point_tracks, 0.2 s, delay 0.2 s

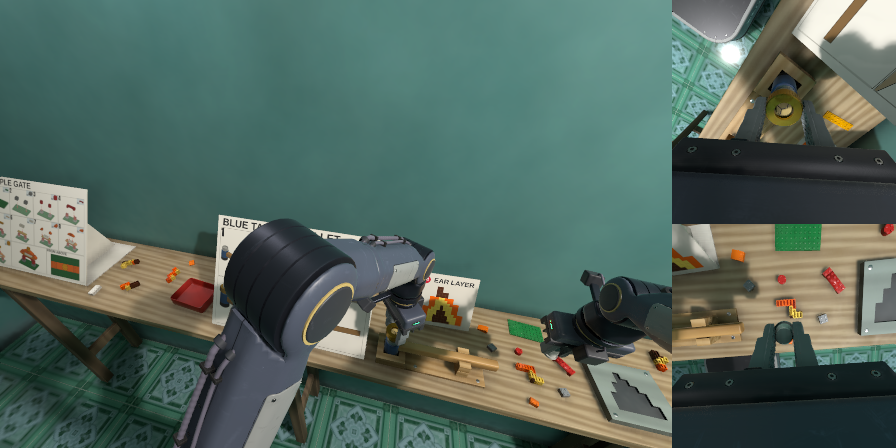R 440 252 562, 7 62 78, 97 15 -20, 19. L 137 245 642, 1 80 60, -32 -56 76, 39. Base. Camera 680, 0 -80 -60
0: (592.4, 328.7, 0.468)
1: (542.6, 345.7, 0.566)
2: (564.2, 350.3, 0.558)
10: (401.4, 295.6, 0.570)
11: (388.4, 318.8, 0.664)
12: (400.8, 340.9, 0.619)
base: (0.000, 0.000, 0.000)

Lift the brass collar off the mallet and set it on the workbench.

0: (592.4, 328.7, 0.468)
1: (547.8, 346.9, 0.564)
2: (559.0, 349.2, 0.560)
10: (404.6, 289.2, 0.561)
11: (395.2, 320.6, 0.640)
12: (398.8, 328.2, 0.624)
